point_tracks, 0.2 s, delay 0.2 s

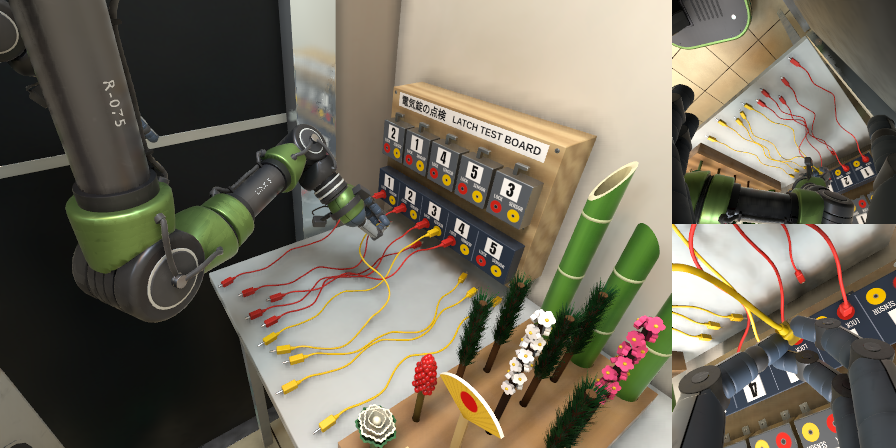R 93 0 793, 63 33 70, -23 -78 58, 0, tips 0 -5 143, 12 13 147, -12 -4 141. L -344 -109 618, 21 75 62, 21 -66 72, 126, tips 0 75 145, 12 -74 147, -12 -74 147. Base. Camera 1370, 0 -83 -56
0: (344.3, 201.6, 0.709)
1: (380.9, 226.7, 0.787)
2: (378.0, 219.2, 0.799)
3: (0.000, -0.005, 0.143)
4: (0.012, 0.013, 0.147)
5: (-0.012, -0.004, 0.141)
10: (77.7, 83.4, 0.544)
11: (149.5, 134.0, 0.671)
12: (94.1, 181.7, 0.565)
13: (0.000, 0.075, 0.145)
14: (0.012, -0.074, 0.147)
15: (-0.012, -0.074, 0.147)
base: (0.000, 0.000, 0.000)

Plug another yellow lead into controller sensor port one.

0: (327.4, 178.9, 0.785)
1: (361.6, 203.5, 0.866)
2: (359.2, 196.9, 0.877)
3: (0.000, 0.020, 0.127)
4: (0.012, -0.023, 0.125)
5: (-0.012, -0.018, 0.132)
10: (77.6, 83.4, 0.544)
11: (149.4, 134.0, 0.672)
12: (94.0, 181.6, 0.566)
